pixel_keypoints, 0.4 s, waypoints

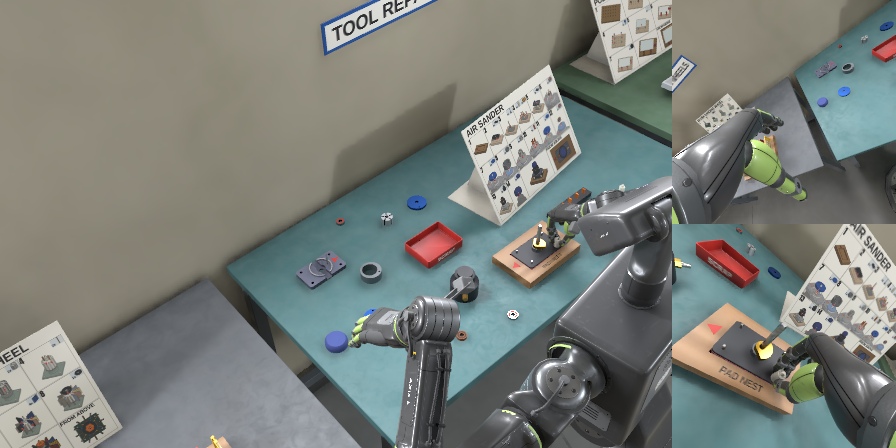R 590 41 1835, 5 70 72, -59 -56 58, 7, tips 14 33 124, 24 56 126, 7 54 125, -10 43 56, -22 42 51. L 100 227 1223, 10 72 69, 70 44 -56, 96, tips 15 12 123, 21 -106 124, 4 -106 125, -13 -107 122, -28 -104 102. Base. Camera 2266, -10 -72 -69

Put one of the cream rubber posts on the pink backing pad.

R728473500722525501716518499t500499500i500501500m500501500r500500500l500500500 L552625500580716500531663500 B500500500
